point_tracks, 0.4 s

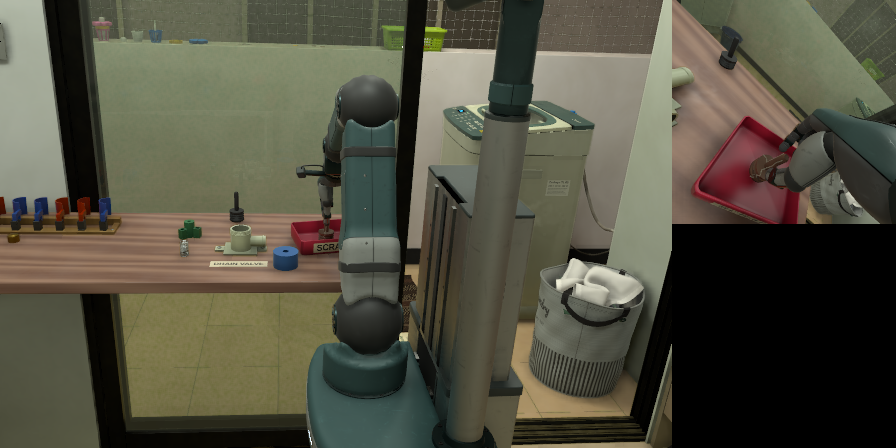R -25 -19 1535, -4 93 37, -11 -37 92, 18, tips 15 24 124, 15 70 125, 6 43 72. Base. Camera 622, 4 -93 -37
0: (326.4, 168.1, 1.491)
1: (325.5, 218.1, 1.517)
2: (324.1, 212.5, 1.552)
3: (0.015, 0.024, 0.124)
4: (0.015, 0.070, 0.125)
5: (0.006, 0.043, 0.072)
base: (0.000, 0.000, 0.000)

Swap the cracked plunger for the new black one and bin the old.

0: (323.5, 152.2, 1.481)
1: (322.8, 202.8, 1.508)
2: (321.2, 197.5, 1.543)
3: (0.015, 0.023, 0.124)
5: (0.006, 0.043, 0.074)
